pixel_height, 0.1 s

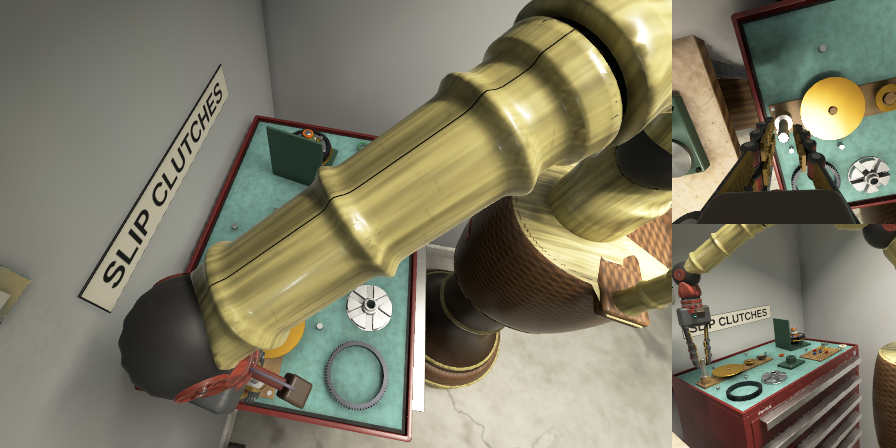R -87 516 49, 0 100 0, 33 0 94, 27. Camera 609, 7 85 52, 100 -8 0

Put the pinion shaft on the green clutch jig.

R248373092499499500481
